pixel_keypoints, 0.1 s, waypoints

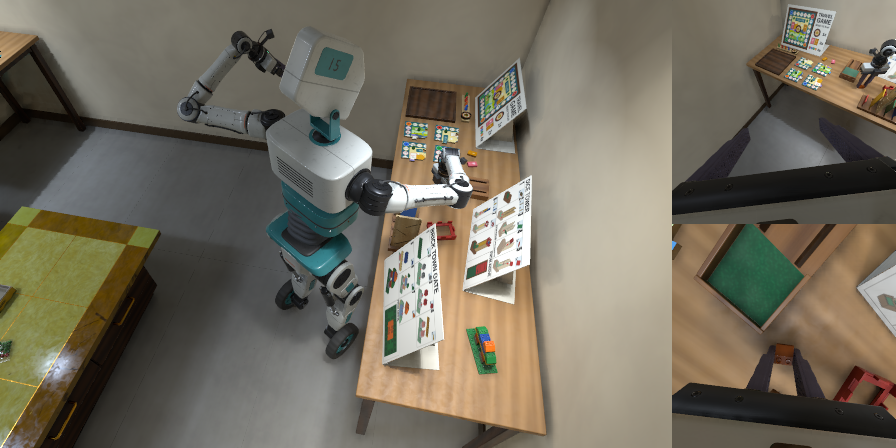R 453 -113 1818, 0 61 79, 33 75 -57, 31. L -177 -590 1630, 59 18 78, 50 68 -54, 128. Base. Camera 1391, 0 -61 -80

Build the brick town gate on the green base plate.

R605432496599457492601462502 L434257500 B500500500
